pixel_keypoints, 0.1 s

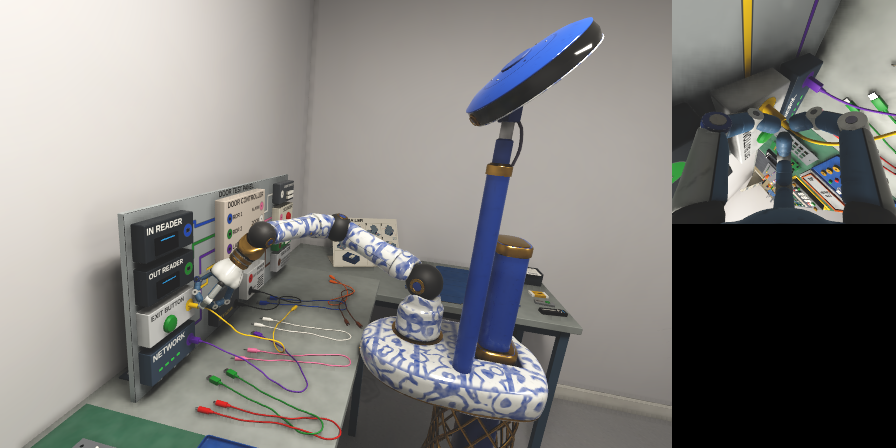R -366 219 956, -65 75 -4, 73 62 -28, 12, tips 0 -13 130, 13 7 132, -13 8 132. Base. Camera 663, 8 -97 -24

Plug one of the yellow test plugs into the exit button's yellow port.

R402559502368600507378618502t500489504i505503500m495503500 B500500500
